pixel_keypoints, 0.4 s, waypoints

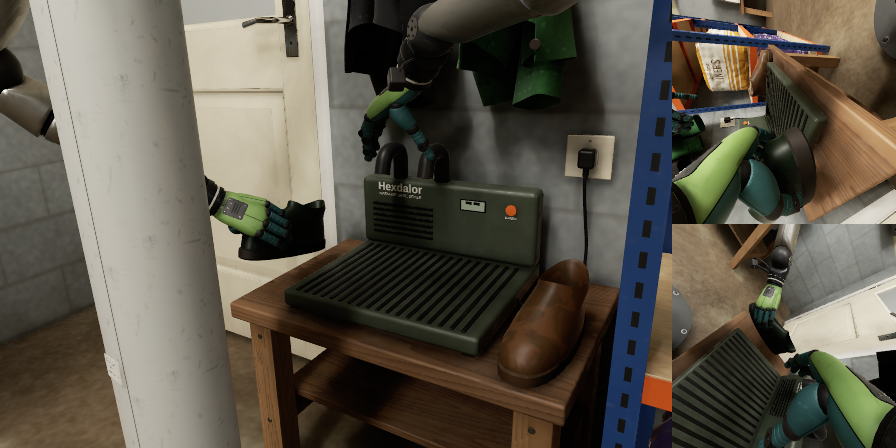R 107 -121 924, 31 79 53, -81 -7 58, 96, tips 15 -12 123, 21 106 124, 4 106 126, -13 107 122, -28 104 102. L -135 34 1096, 39 41 83, -85 -18 49, 60, tips 16 -10 124, 21 -85 125, 4 -85 125, -12 -82 122, -27 -81 109. Camera 487, -6 -95 -31

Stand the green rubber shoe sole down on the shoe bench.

R542298500t500500500i500500501m500500500r500500500l500500500 L404537534422562527447572535t499465492i499521497m500511498r501505500l500500500
